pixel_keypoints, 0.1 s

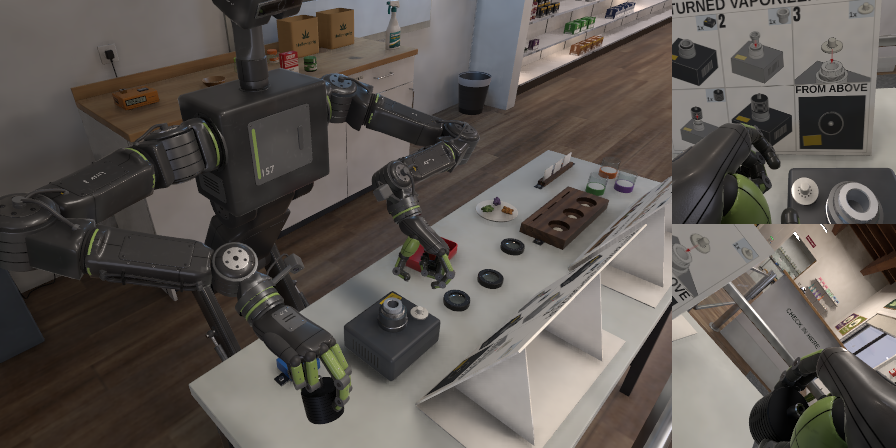R -18 242 665, 25 96 15, 74 -9 -67, 46, tips 15 15 124, 24 75 126, 7 77 126, -10 43 56, -22 42 51. L 165 124 924, -19 98 11, -90 -22 39, 26, tips 16 -19 107, 16 -75 108, 6 -44 74, -10 -40 66, -22 -39 60. Base. Camera 734, -3 -84 -55

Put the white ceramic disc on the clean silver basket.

R465634500475748493500756508t502528494i499489498m500485496r500500500l500500500 L595511498573596497592604500t501494500i501506500m500500500r500500500l500500500 B500500500
